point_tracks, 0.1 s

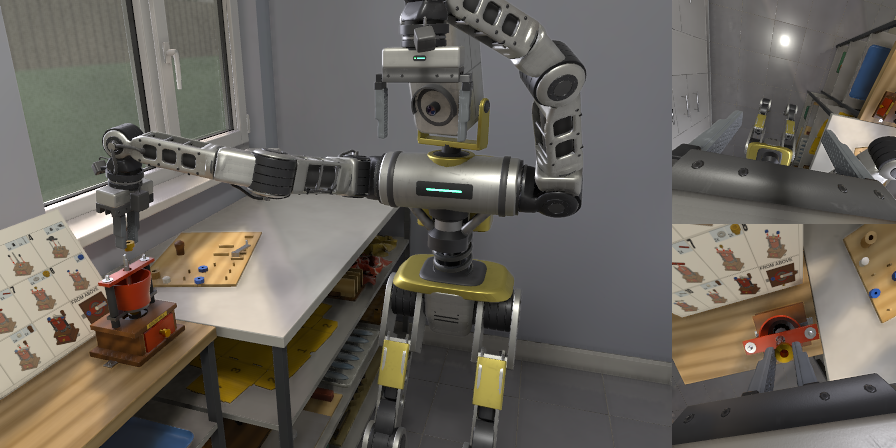R -431 32 1103, -13 91 39, 37 -32 87, 24. L 129 -140 807, 3 94 33, -93 -10 35, 110. Base. Camera 624, -3 -94 -33
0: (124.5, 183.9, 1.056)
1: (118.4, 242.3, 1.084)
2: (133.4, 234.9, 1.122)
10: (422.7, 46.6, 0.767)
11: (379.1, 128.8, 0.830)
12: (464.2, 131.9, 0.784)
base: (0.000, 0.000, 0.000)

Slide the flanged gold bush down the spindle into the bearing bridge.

0: (120.8, 189.9, 1.056)
1: (116.3, 247.5, 1.087)
2: (128.0, 241.8, 1.116)
